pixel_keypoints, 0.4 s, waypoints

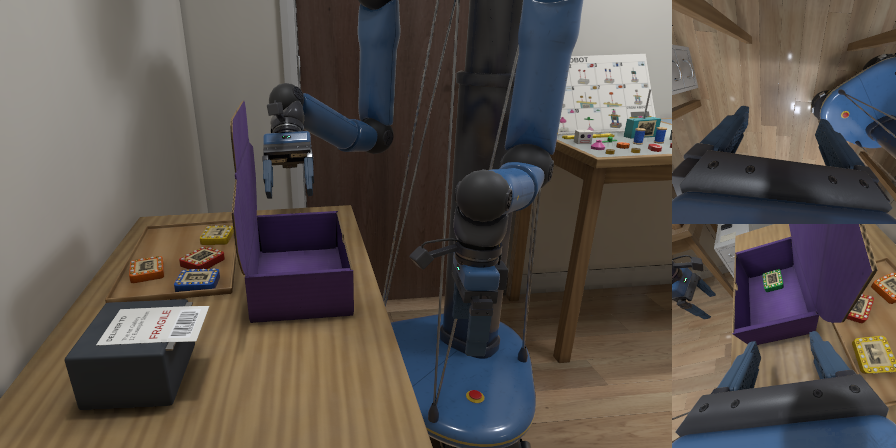R -92 -69 971, 7 89 -45, -100 7 -3, 70. L 212 168 787, 0 93 36, 3 -36 93, 94. Base. Camera 1211, -3 -92 -38

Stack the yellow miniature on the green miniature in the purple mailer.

R408376516428449521382452526 L638553499 B500499501
